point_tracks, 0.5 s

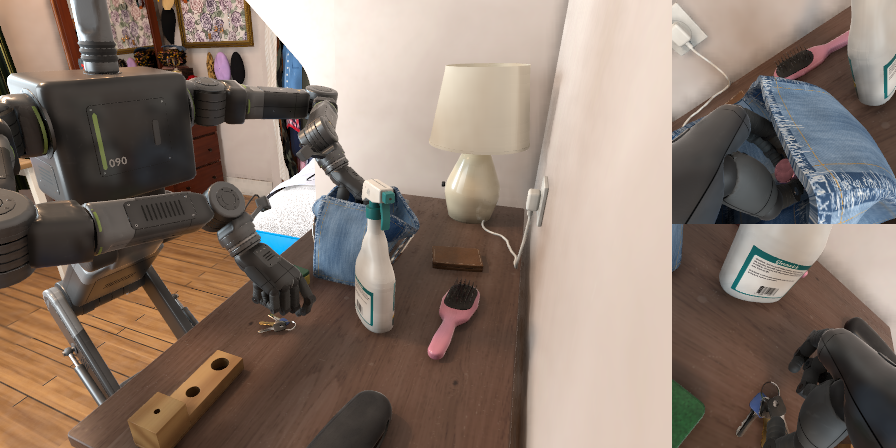R -95 161 734, 2 92 40, 90 16 -41, 32, tips 15 15 108, 16 79 109, 6 43 74, -10 40 66, -22 39 60. L 43 9 911, -4 96 28, -92 -14 37, 17, tips 16 -30 124, 24 -61 125, 6 -63 125, -10 -43 56, -22 -42 51. Base. Camera 472, -2 -91 -40
0: (277.4, 252.9, 0.685)
1: (270.8, 307.8, 0.744)
2: (294.9, 314.8, 0.723)
3: (0.015, 0.015, 0.108)
4: (0.016, 0.079, 0.109)
5: (0.006, 0.043, 0.074)
6: (-0.010, 0.040, 0.066)
7: (-0.022, 0.039, 0.060)
10: (356.7, 174.4, 0.877)
11: (346.2, 225.9, 0.918)
12: (361.7, 228.3, 0.904)
13: (0.016, -0.030, 0.124)
14: (0.024, -0.061, 0.125)
15: (0.006, -0.063, 0.125)
16: (-0.010, -0.043, 0.056)
17: (-0.022, -0.042, 0.051)
base: (0.000, 0.000, 0.000)

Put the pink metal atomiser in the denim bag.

0: (277.5, 252.9, 0.686)
1: (270.9, 307.7, 0.745)
2: (295.1, 314.8, 0.723)
3: (0.015, 0.014, 0.108)
4: (0.016, 0.080, 0.109)
5: (0.006, 0.044, 0.073)
7: (-0.021, 0.039, 0.060)
10: (356.7, 175.1, 0.878)
11: (345.0, 226.3, 0.920)
12: (363.1, 229.2, 0.903)
13: (0.016, -0.026, 0.124)
14: (0.023, -0.064, 0.125)
15: (0.006, -0.065, 0.125)
17: (-0.021, -0.041, 0.052)
